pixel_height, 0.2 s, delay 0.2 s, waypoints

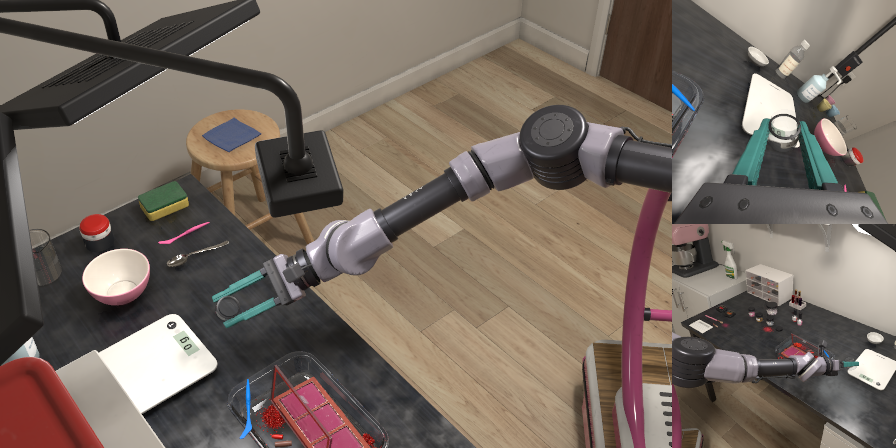R -241 1082 971, -90 36 -23, -41 -56 72, 38. Camera 1199, -3 67 74, 100 4 0

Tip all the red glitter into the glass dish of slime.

R223307070443531481494
